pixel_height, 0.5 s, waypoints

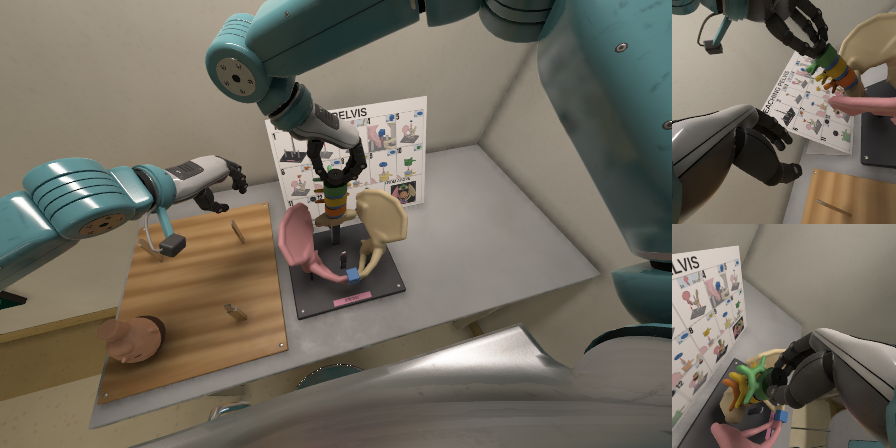R -1 314 333, 0 100 0, 100 0 6, 25, tips 15 27 124, 24 67 125, 6 66 125. L -206 357 314, 2 95 32, -50 29 -82, 32, tips 15 -23 125, 23 -70 126, 7 -70 125. Base. Head -15 55. Camera 577, 0 82 57, 100 0 0

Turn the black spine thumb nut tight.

R334173263500388500509t499495500i500505500m500505500 L230196220500500500499t500500500i500500500m500499500 B500500500
